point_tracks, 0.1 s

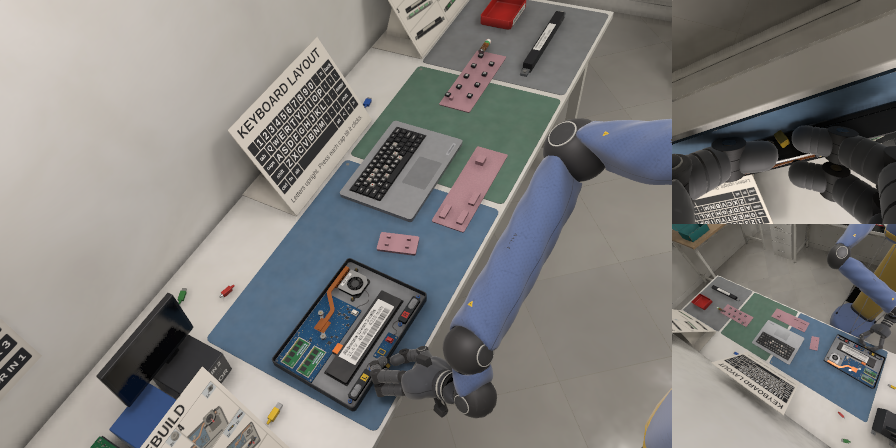R 112 304 1327, -54 -4 84, -79 36 -49, 9, tips 0 -16 159, 15 15 161, -15 15 160. Base. Camera 1239, -14 -63 -77
0: (422.3, 375.6, 1.226)
1: (391.1, 358.8, 1.334)
2: (381.1, 365.1, 1.319)
3: (0.000, -0.016, 0.159)
4: (0.015, 0.015, 0.161)
5: (-0.015, 0.015, 0.160)
base: (0.000, 0.000, 0.000)

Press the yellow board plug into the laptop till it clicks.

0: (421.8, 375.9, 1.226)
1: (390.6, 359.1, 1.334)
2: (380.6, 365.4, 1.320)
